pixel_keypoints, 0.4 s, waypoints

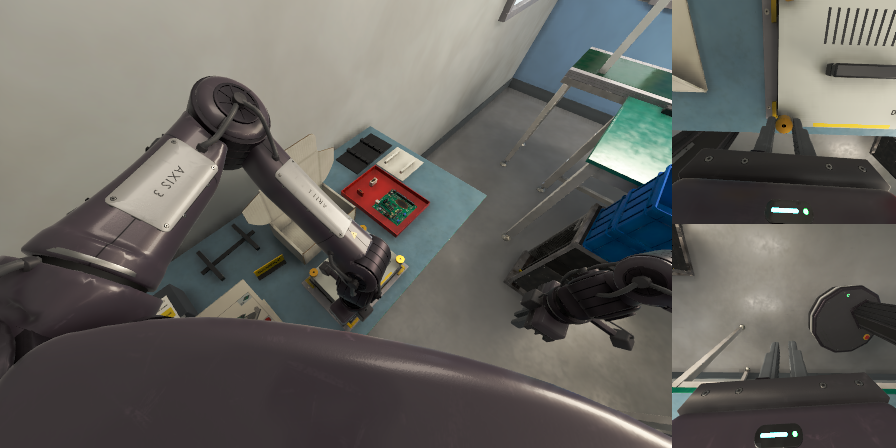R 438 227 576, -1 53 85, -63 65 -41, 12. L 42 226 634, 0 53 85, 75 -56 35, 24. Base. Head 10 58. Camera 741, 0 -53 -85

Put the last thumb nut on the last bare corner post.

R721622500 L518607503522627487509625517 B500500500 E500500
